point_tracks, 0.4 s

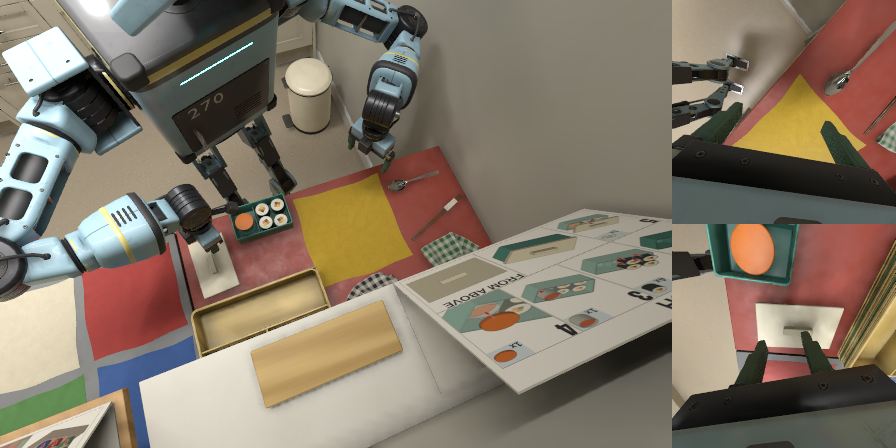R -340 46 875, -14 40 90, 65 73 -22, 47. L 92 -194 951, -5 34 94, 77 61 -18, 110. Base. Camera 964, 4 -33 -94
0: (197.1, 222.2, 0.767)
1: (200.6, 231.2, 0.883)
2: (214.9, 249.7, 0.868)
10: (373.5, 130.8, 0.838)
11: (384.8, 169.0, 0.939)
12: (349.5, 143.2, 0.963)
base: (0.000, 0.000, 0.000)

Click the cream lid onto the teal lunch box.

0: (195.3, 225.6, 0.769)
1: (197.3, 237.8, 0.881)
2: (217.1, 251.2, 0.872)
